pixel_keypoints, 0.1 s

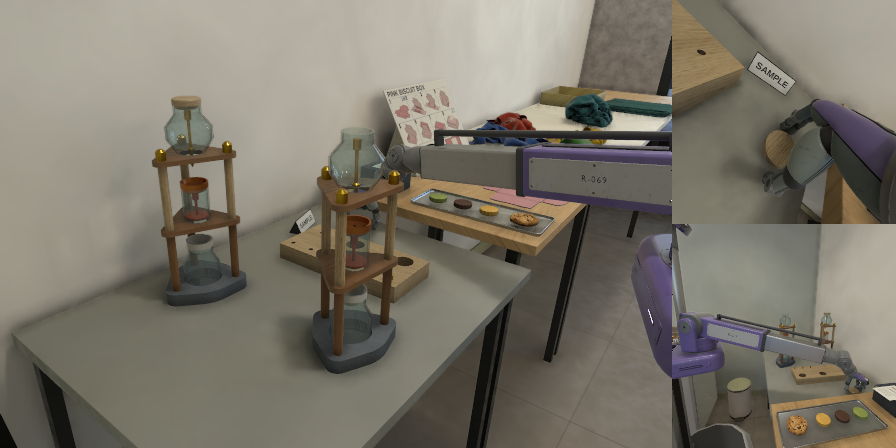R 68 -5 1445, -2 92 40, -86 -22 47, 69, tips 15 5 122, 24 89 123, 6 90 123, -9 32 78, -19 32 70. Base. Camera 587, 2 -92 -40

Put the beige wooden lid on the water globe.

R525436500535500502510492498t500504500i500493500m500495500r500500499l500500500 B500500500
